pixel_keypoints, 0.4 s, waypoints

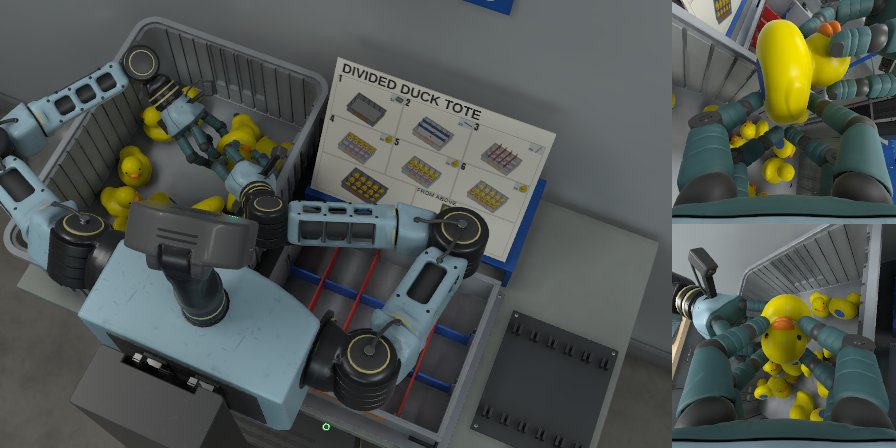R -173 -119 1588, -29 -52 80, 77 37 51, 25, tips 19 -21 130, 19 21 131, -19 22 131, -19 -22 131. L -218 -123 1638, 62 74 27, -19 47 -86, 34, tips 18 25 131, 19 -26 131, -19 -6 126, -19 7 126. Base. Camera 1699, -1 -41 -91

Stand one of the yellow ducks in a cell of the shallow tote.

R419451500398397502413408497t500507498i500486496m500488496r500513496 L341325500378409499388389502t500504500i500497500m500497500r500503500 B500500500
